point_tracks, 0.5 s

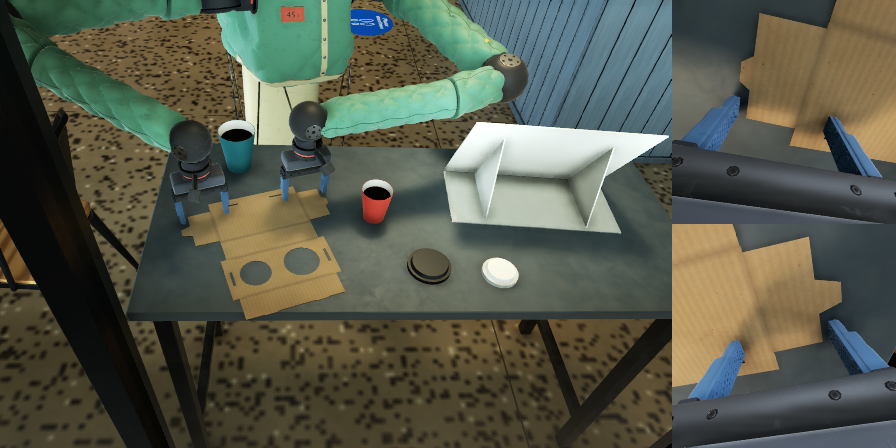R -309 -26 1251, -4 69 72, -93 24 -28, 90. L -78 -82 1326, -9 70 71, -93 21 -32, 90. Base. Camera 1765, 6 -70 -72
0: (195.8, 173.1, 1.164)
1: (226.5, 206.5, 1.266)
2: (179.7, 217.5, 1.235)
10: (305.9, 151.9, 1.240)
11: (282.4, 194.4, 1.308)
12: (324.2, 186.0, 1.343)
base: (0.000, 0.000, 0.000)

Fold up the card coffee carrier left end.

0: (200.2, 173.0, 1.169)
1: (230.5, 206.3, 1.271)
2: (184.0, 217.3, 1.240)
10: (302.4, 153.5, 1.239)
11: (279.0, 195.9, 1.307)
12: (320.9, 187.6, 1.342)
